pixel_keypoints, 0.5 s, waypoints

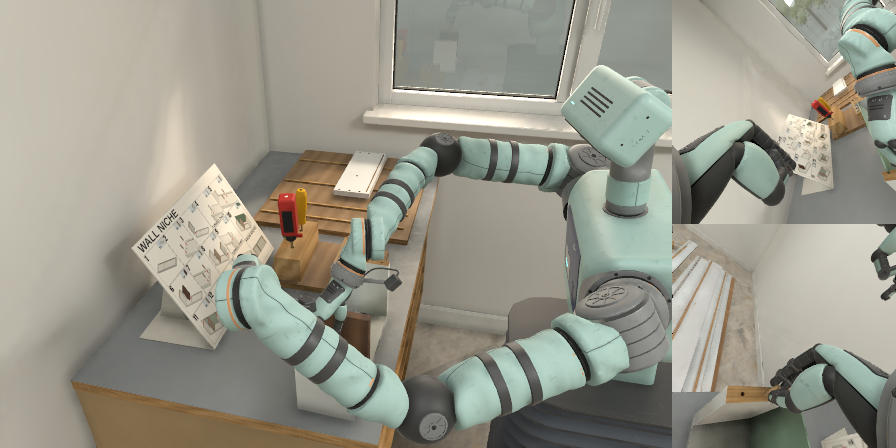R -14 214 1021, 1 88 48, -81 29 -50, 3, tips 13 31 104, 20 46 106, 6 46 105. L -136 109 887, -10 56 82, 24 81 -53, 0, tips 18 -37 67, 14 -40 105, 5 -37 63. Base. Camera 912, -2 -85 -52

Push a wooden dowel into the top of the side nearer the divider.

R490592500498668502486676499t500497500i500503499m500503500 L413543501416609501414592501t500500500i500500500m500501501 B500500500
